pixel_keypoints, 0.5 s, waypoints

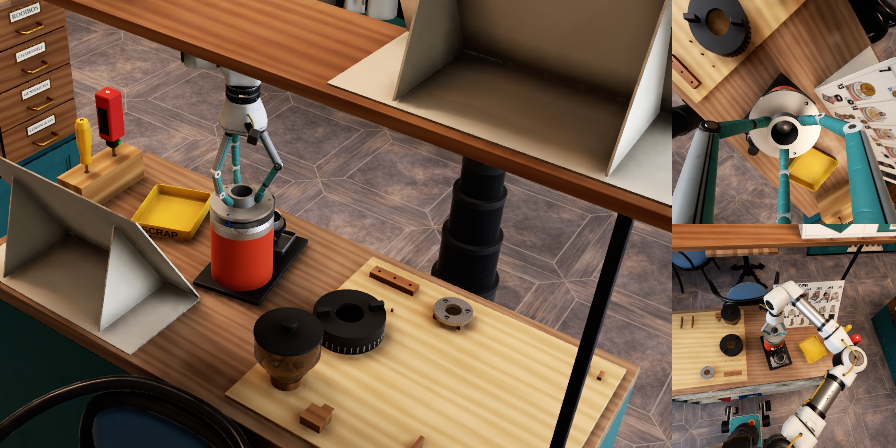R -173 -54 1700, -6 81 58, -97 -18 14, 44, tips 0 -27 198, 25 15 199, -25 15 199. Base. Camera 1991, 6 -81 -58

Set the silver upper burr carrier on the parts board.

R406361496419449497393442495t500523493i469481488m531481488 B500500500
